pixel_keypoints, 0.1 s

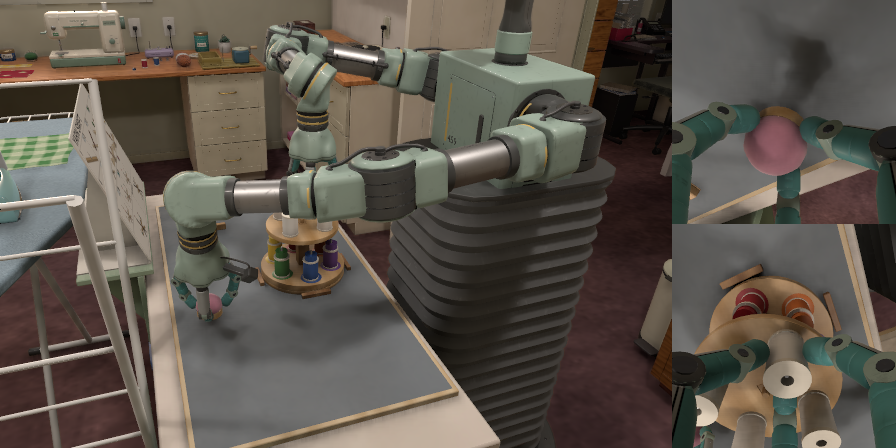R -46 -52 1102, -1 88 48, 83 28 -49, 28, tips 0 -20 146, 20 12 146, -19 12 147. L -223 143 958, -5 76 65, 13 65 -75, 37, tips 0 21 144, 27 -11 146, -27 -11 147. Base. Camera 638, 2 -88 -48

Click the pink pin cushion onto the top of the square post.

R476372497466452499488462496t500496500i503502500m497502500 L373501487379593494379567483t500499499i488503496m512502496 B500500500
